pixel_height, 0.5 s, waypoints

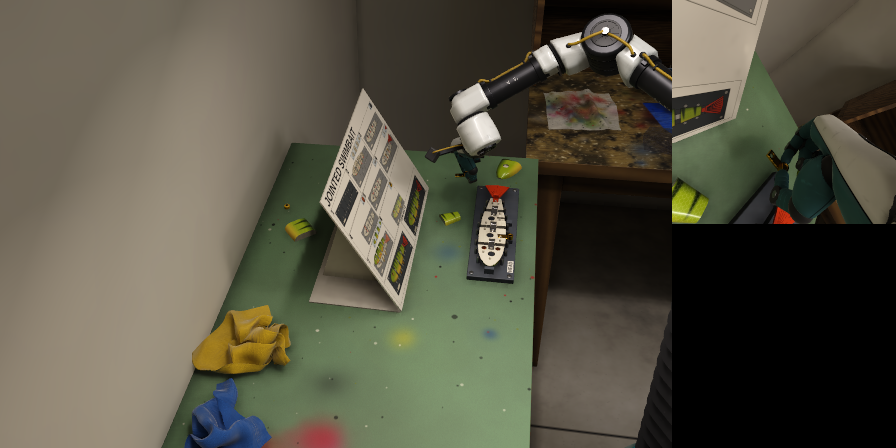R 241 1162 1602, 19 98 11, -22 -6 97, 2, tips 17 32 106, 19 55 108, 6 44 68, -10 41 60, -21 40 54. Base. Camera 1226, -3 63 78, 100 5 0

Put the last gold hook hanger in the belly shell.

R502195071497513498498t500500500i501497498m500500500r500500500l501500500 B500500500
